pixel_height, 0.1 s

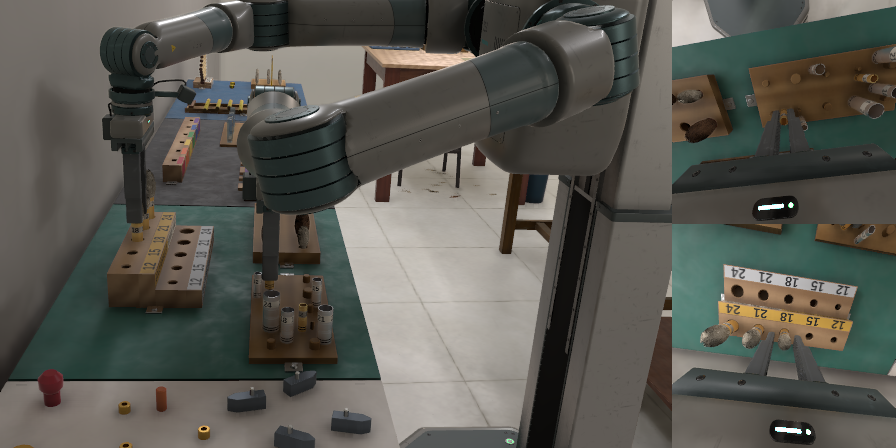R -308 416 1146, 0 100 0, 9 0 -100, 35. L -80 480 1080, 0 100 1, 9 1 -100, 14. Base. Camera 522, 2 34 94, 100 -5 0

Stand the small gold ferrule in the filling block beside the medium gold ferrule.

R135205116 L269269042500500500486 B500500500
